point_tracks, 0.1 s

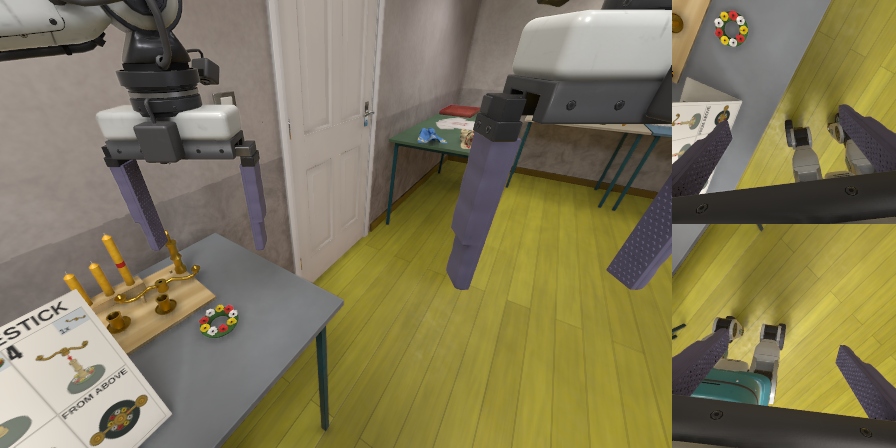R 170 37 226, 0 85 53, 100 0 0, 128. L -172 20 378, 0 85 53, 100 0 0, 128. Base. Head 0 32. Camera 603, 0 -85 -53
0: (627.0, 111.4, 0.163)
1: (453.8, 268.1, 0.226)
2: (635.6, 267.8, 0.226)
10: (181.9, 150.4, 0.314)
11: (262.5, 237.3, 0.378)
12: (153.4, 237.6, 0.378)
base: (0.000, 0.000, 0.000)
head: (-0.002, 0.562)

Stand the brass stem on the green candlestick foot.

0: (625.5, 111.3, 0.163)
1: (452.7, 267.7, 0.226)
2: (634.3, 267.6, 0.227)
10: (181.9, 150.6, 0.314)
11: (262.4, 237.4, 0.378)
12: (153.3, 237.6, 0.378)
base: (0.004, 0.000, 0.121)
